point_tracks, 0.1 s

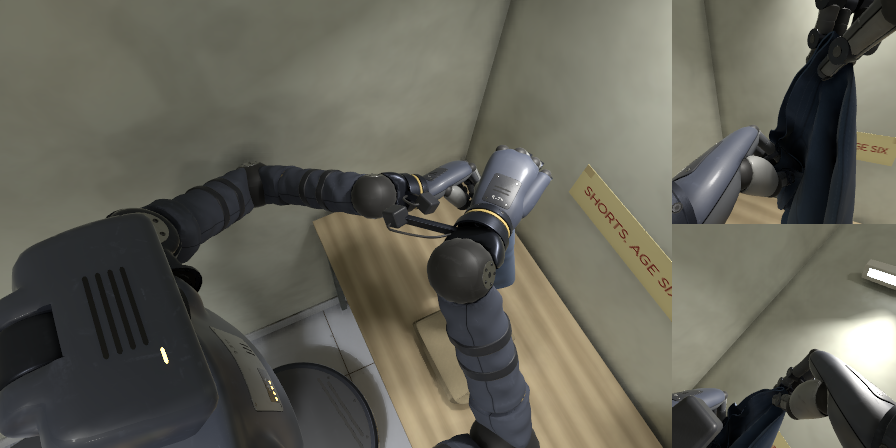R 249 -73 650, 46 -13 88, 32 -90 -29, 0, tips 17 39 125, 22 54 127, 3 48 126, -12 47 122, -28 49 109. L 267 -36 804, 75 49 44, -52 85 -6, 0, tips 15 -38 125, 21 -51 126, 2 -47 126, -12 -47 122, -27 -49 110. Base. Camera 1916, -9 -46 -89
0: (495.0, 175.5, 0.544)
1: (503.7, 179.0, 0.653)
2: (509.6, 166.1, 0.647)
3: (0.017, 0.039, 0.125)
4: (0.022, 0.054, 0.127)
5: (0.003, 0.048, 0.126)
6: (-0.012, 0.047, 0.122)
7: (-0.028, 0.049, 0.109)
10: (441.1, 166.5, 0.751)
11: (481.5, 207.9, 0.803)
12: (487.1, 198.4, 0.805)
13: (0.015, -0.038, 0.125)
14: (0.021, -0.051, 0.126)
15: (0.002, -0.047, 0.126)
16: (-0.012, -0.047, 0.122)
17: (-0.027, -0.049, 0.110)
base: (0.000, 0.000, 0.000)

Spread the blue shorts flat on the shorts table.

0: (496.9, 178.2, 0.546)
1: (503.6, 180.5, 0.656)
2: (509.8, 167.8, 0.650)
3: (0.020, 0.078, 0.105)
4: (0.019, 0.032, 0.117)
5: (0.005, 0.037, 0.120)
7: (-0.027, 0.050, 0.109)
10: (440.5, 165.7, 0.752)
11: (481.0, 207.1, 0.804)
12: (486.6, 197.6, 0.806)
13: (0.020, -0.076, 0.106)
14: (0.019, -0.029, 0.115)
15: (0.005, -0.037, 0.120)
16: (-0.012, -0.048, 0.122)
